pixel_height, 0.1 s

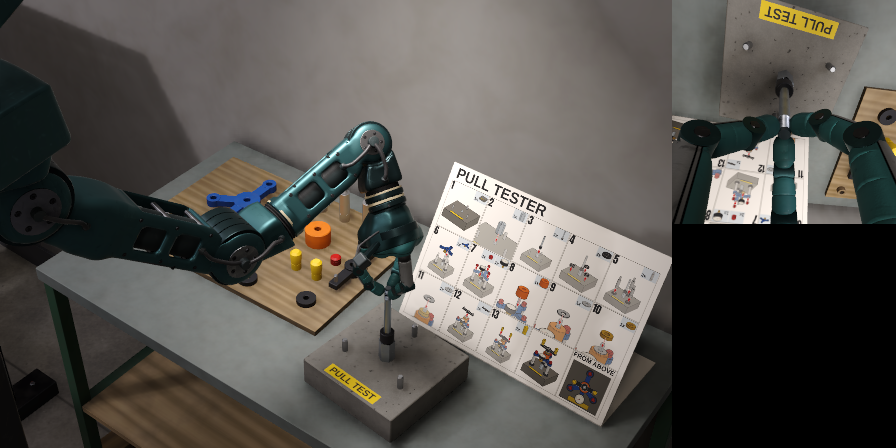R 75 1059 1214, 0 100 0, -50 0 87, 9, tips 0 -13 149, 12 7 150, -10 6 149. Base. Camera 1271, -1 61 79, 100 1 0

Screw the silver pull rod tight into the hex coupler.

R383268239500473500508t500492501i506504501m494504500 B500500500
